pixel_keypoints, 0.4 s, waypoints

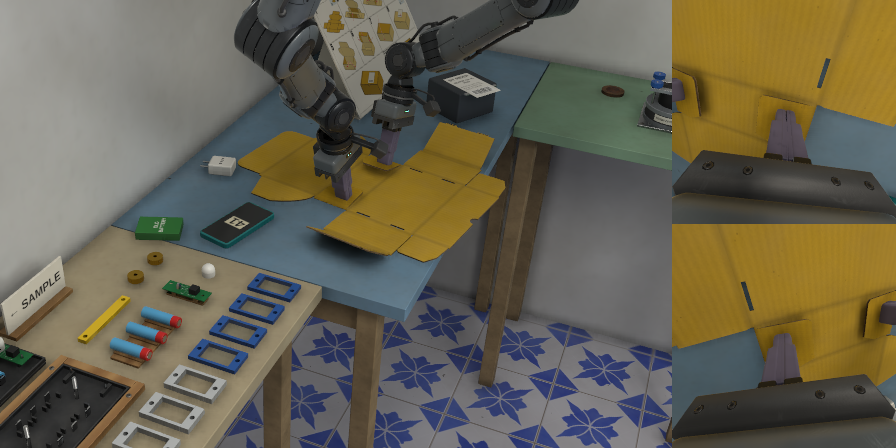R 103 -138 1855, -19 93 32, -51 19 -84, 0. L 14 -64 1739, 11 69 72, -53 65 -54, 0. Base. Camera 913, 4 -84 -54

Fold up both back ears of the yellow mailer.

R566300480557383484552386482 L509358488511436486517424489 B500500500
